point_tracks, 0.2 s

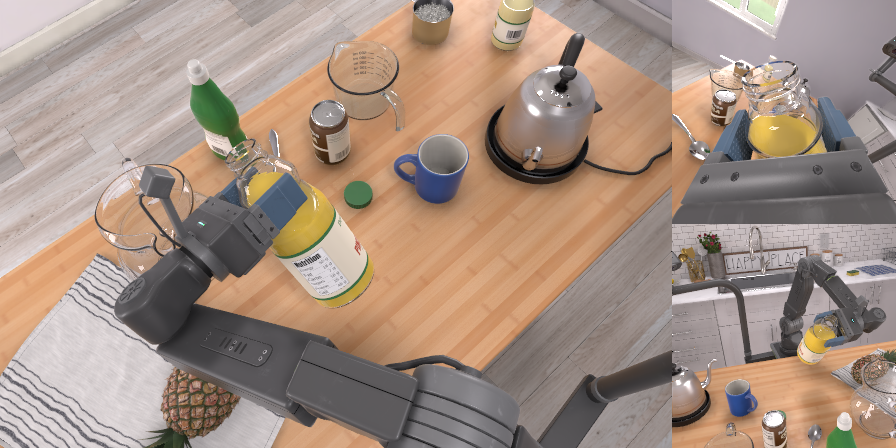R -74 -42 569, 64 -70 31, 58 19 -79, 74. Camera 762, -7 -45 -89
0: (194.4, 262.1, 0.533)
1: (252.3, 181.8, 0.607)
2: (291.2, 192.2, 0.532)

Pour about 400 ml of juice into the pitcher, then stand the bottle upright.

0: (172.6, 265.2, 0.528)
1: (231.6, 185.5, 0.603)
2: (259.7, 184.3, 0.533)
